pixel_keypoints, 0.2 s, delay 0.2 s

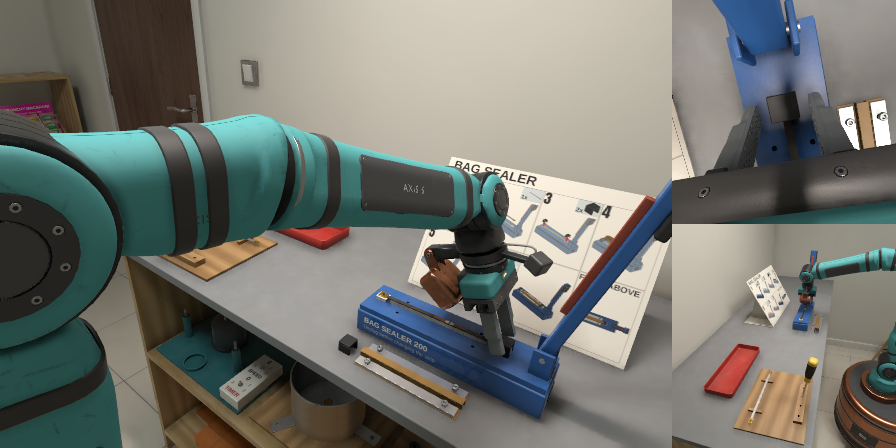R 262 179 655, 27 94 19, -61 32 -72, 45. Base. Camera 518, 2 -91 -42

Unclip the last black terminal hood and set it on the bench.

R649568502
